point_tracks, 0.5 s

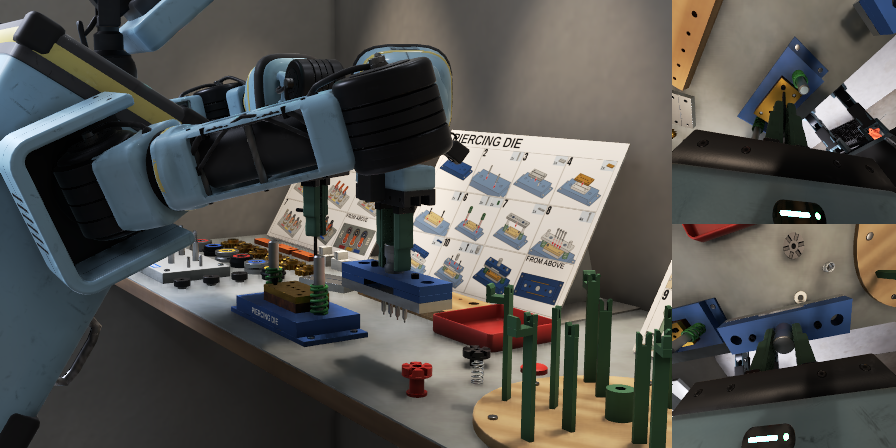R 74 44 1290, 1 99 15, 51 13 -85, 24. L -29 5 1492, 0 99 15, -55 13 -82, 4. Base. Camera 384, 0 -99 -15
0: (393.6, 163.3, 1.272)
1: (384.0, 255.6, 1.309)
2: (403.4, 261.1, 1.272)
10: (314.5, 144.1, 1.474)
11: (309.9, 227.6, 1.482)
12: (319.5, 225.4, 1.502)
base: (0.000, 0.000, 0.000)

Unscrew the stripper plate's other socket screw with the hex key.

0: (392.7, 158.2, 1.271)
1: (388.4, 252.1, 1.298)
2: (397.4, 254.6, 1.281)
10: (314.1, 148.5, 1.475)
11: (310.4, 231.7, 1.485)
12: (318.2, 229.9, 1.502)
